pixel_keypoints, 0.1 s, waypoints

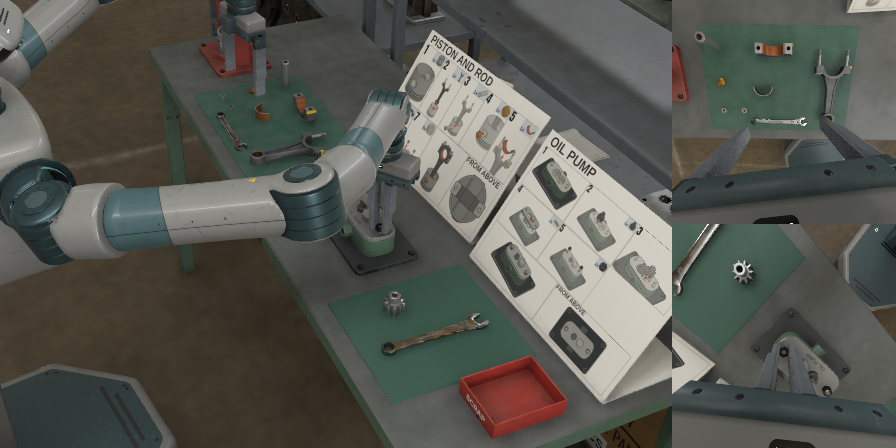R 87 0 1766, -2 79 61, -87 -31 38, 16. L -209 -336 2065, -2 79 61, 55 52 -65, 128. Base. Camera 1958, 2 -79 -61

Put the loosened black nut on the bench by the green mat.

R546423500548497505538499495 L406208500424301500393261500 B500500500
